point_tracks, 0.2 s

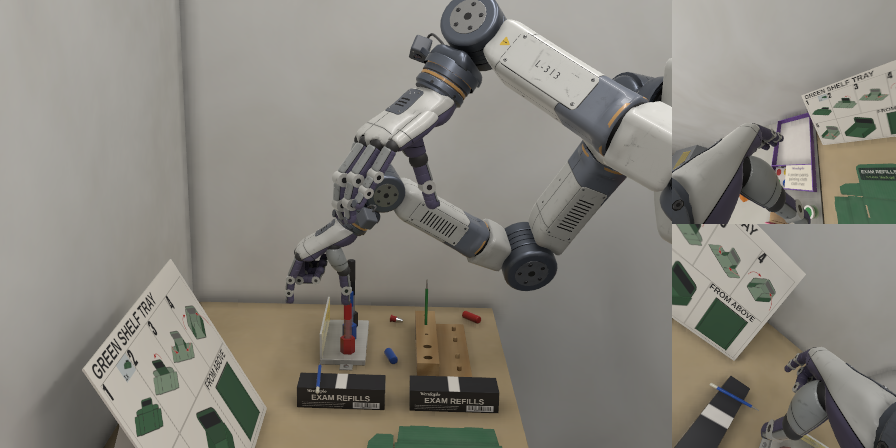R -31 125 1569, 0 95 31, -100 -2 6, 54, tips 16 0 125, 15 95 126, 7 43 74, -10 40 66, -21 39 59. L 60 -23 1065, 0 96 27, 92 -11 38, 96, tips 15 12 123, 21 -106 124, 4 -106 125, -13 -107 122, -28 -104 102. Base. Camera 718, 0 -96 -27
0: (316.4, 229.2, 1.532)
1: (338.6, 296.4, 1.566)
2: (295.2, 295.3, 1.571)
3: (0.016, 0.000, 0.125)
4: (0.015, 0.095, 0.126)
5: (0.007, 0.043, 0.074)
6: (-0.010, 0.040, 0.066)
7: (-0.021, 0.039, 0.059)
10: (387.8, 100.4, 1.033)
11: (430.3, 198.4, 1.088)
12: (340.9, 208.7, 1.043)
13: (0.015, 0.012, 0.123)
14: (0.021, -0.106, 0.124)
15: (0.004, -0.106, 0.125)
16: (-0.013, -0.107, 0.122)
17: (-0.028, -0.104, 0.102)
base: (0.000, 0.000, 0.000)

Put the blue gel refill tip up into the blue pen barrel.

0: (319.4, 239.0, 1.583)
1: (334.9, 308.5, 1.588)
2: (300.7, 307.3, 1.592)
3: (0.016, 0.011, 0.125)
4: (0.015, 0.084, 0.126)
10: (388.0, 100.2, 1.033)
11: (430.5, 198.2, 1.088)
12: (341.1, 208.4, 1.044)
